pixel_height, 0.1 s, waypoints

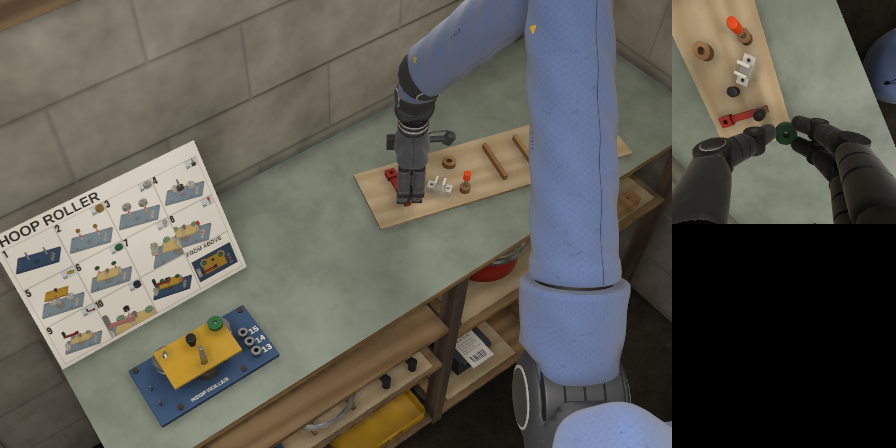R 131 1286 1106, 0 100 2, 1 2 -100, 18, tips 0 -21 176, 15 19 178, -15 20 178. Base. Camera 1407, -1 79 62, 100 2 0

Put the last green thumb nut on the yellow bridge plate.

R361212126500433499485t500512496i500493498m500491497 B500500500
